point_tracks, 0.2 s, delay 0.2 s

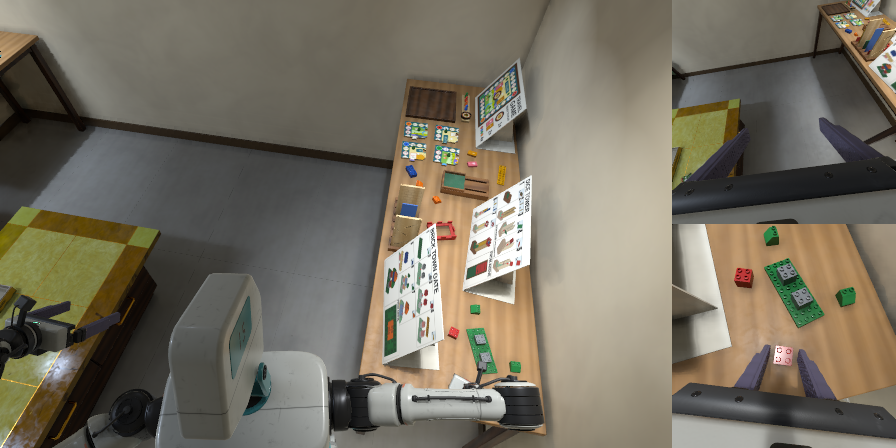R 431 526 1326, 22 23 95, 86 41 -30, 50. L -612 220 1011, 16 -8 98, 97 17 -14, 128. Base. Camera 1391, 0 -61 -80
0: (470.5, 390.4, 1.213)
1: (456.8, 378.7, 1.337)
2: (477.5, 390.1, 1.316)
10: (47.4, 327.8, 0.893)
11: (115.4, 317.7, 1.000)
12: (62.5, 305.5, 1.021)
base: (0.000, 0.000, 0.000)

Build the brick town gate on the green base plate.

0: (470.4, 390.4, 1.213)
1: (464.1, 382.8, 1.329)
2: (470.0, 386.0, 1.323)
10: (47.5, 327.6, 0.893)
11: (115.5, 317.6, 1.000)
12: (62.6, 305.4, 1.022)
